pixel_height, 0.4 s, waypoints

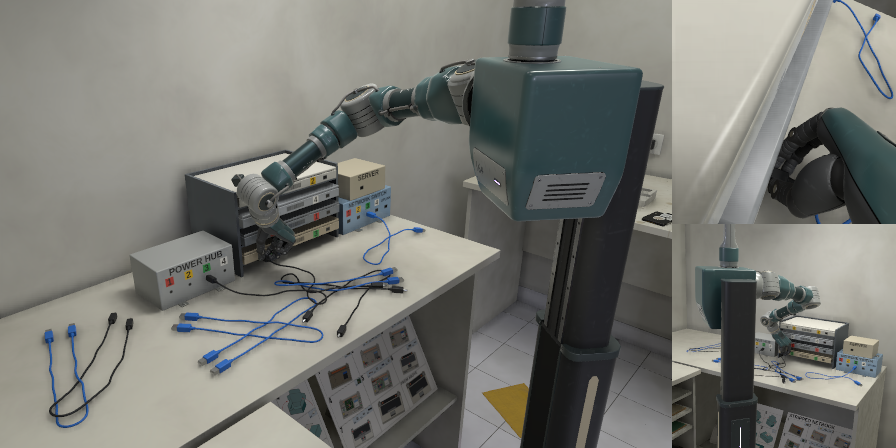R -182 585 1218, -37 93 10, 71 21 67, 8, tips 14 35 124, 23 57 125, 6 58 125, -10 43 56, -22 42 51. Base. Camera 639, 0 38 92, 100 1 0

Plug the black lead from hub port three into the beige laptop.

R262253055501500501492t508547470i495475487m498476485r500500500l500500500 B500500500
